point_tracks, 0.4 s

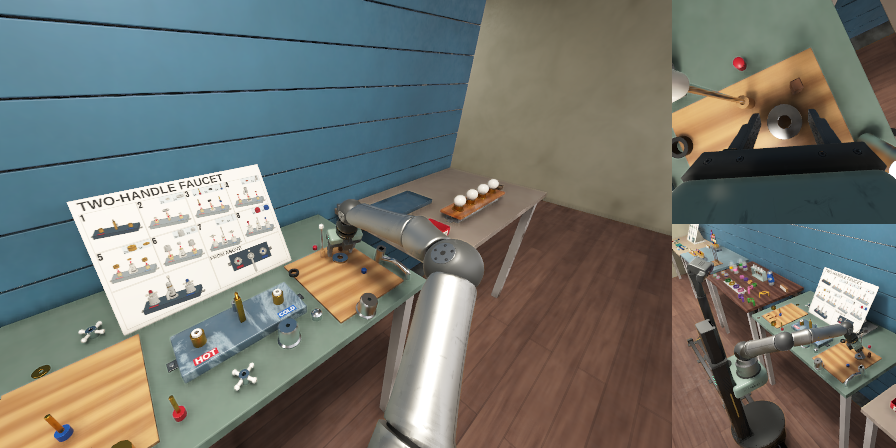R 14 97 957, -14 59 79, 94 -16 28, 68. Base. Camera 595, 0 -87 -49
0: (344.4, 231.0, 0.862)
1: (327.4, 252.3, 0.945)
2: (350.3, 247.6, 0.970)
base: (0.000, 0.000, 0.000)

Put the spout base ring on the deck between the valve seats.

0: (344.1, 235.6, 0.871)
1: (327.2, 256.3, 0.953)
2: (350.0, 251.5, 0.979)
